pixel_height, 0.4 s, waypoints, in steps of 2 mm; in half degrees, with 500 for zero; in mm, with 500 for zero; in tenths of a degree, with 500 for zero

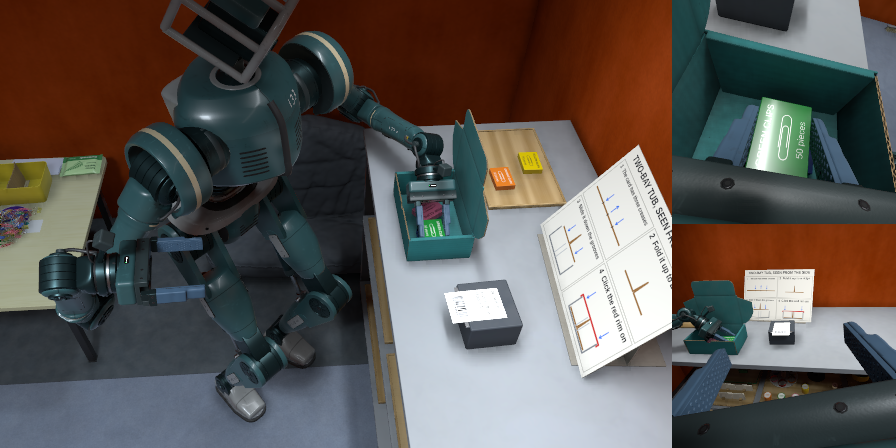R -228 817 647, 98 11 18, 20 -18 -96, 110. L 233 1132 1002, 6 59 -81, -100 0 -7, 49. Base. Camera 1972, 0 74 67, 100 0 0

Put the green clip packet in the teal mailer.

R195266577 L433231420500500500511
